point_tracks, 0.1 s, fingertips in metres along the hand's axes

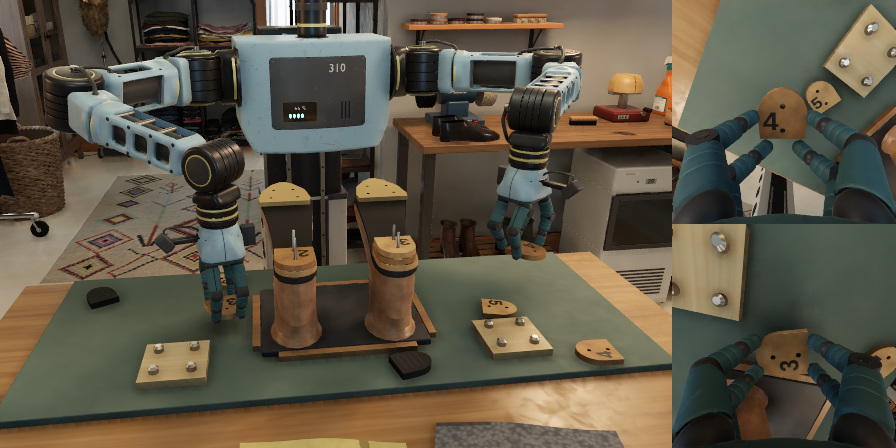R -173 121 908, 0 93 37, -36 -35 87, 46, tips 19 -31 131, 19 32 131, -19 34 131, -19 -31 131. L 303 31 973, 0 93 37, -76 24 -60, 46, tips 19 30 131, 19 -33 131, -19 -20 129, -19 17 129. Base. Camera 1383, 0 -93 -37
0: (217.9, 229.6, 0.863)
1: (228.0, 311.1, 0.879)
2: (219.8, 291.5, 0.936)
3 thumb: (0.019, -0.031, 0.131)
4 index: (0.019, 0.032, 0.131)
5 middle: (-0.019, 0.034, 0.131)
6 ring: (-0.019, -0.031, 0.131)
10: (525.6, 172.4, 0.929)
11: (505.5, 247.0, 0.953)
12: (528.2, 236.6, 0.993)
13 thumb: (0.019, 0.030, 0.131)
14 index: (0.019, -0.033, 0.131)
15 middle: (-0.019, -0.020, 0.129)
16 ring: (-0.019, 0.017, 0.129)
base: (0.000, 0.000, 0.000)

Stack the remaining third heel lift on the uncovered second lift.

0: (217.3, 228.5, 0.861)
1: (226.5, 307.8, 0.884)
2: (220.1, 292.5, 0.928)
3 thumb: (0.019, -0.025, 0.130)
4 index: (0.019, 0.027, 0.130)
5 middle: (-0.019, 0.021, 0.129)
6 ring: (-0.019, -0.022, 0.130)
10: (497.2, 148.9, 0.883)
11: (477.4, 225.8, 0.916)
12: (501.4, 219.7, 0.940)
13 thumb: (0.019, 0.022, 0.130)
14 index: (0.019, -0.020, 0.129)
